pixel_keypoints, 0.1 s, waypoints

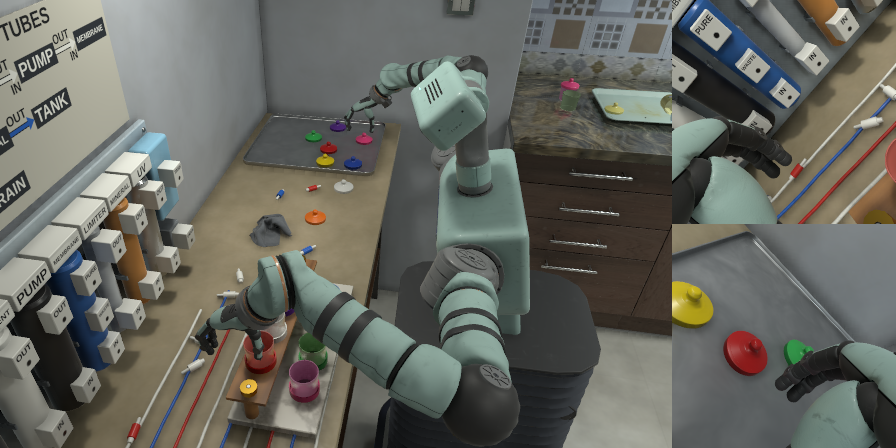R 80 -317 1776, 0 81 58, -96 -17 23, 62, tips 13 2 105, 20 76 105, 6 77 105. L -161 200 855, 0 81 59, 97 13 -18, 64, tips 13 -1 105, 20 -77 105, 5 -78 105. Base. Camera 1727, 0 -81 -59

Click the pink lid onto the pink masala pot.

R526301522538355518513349524t500500500i500500500m500500500 L389604500424694499373679500t500500500i500500500m500500500 B500500500
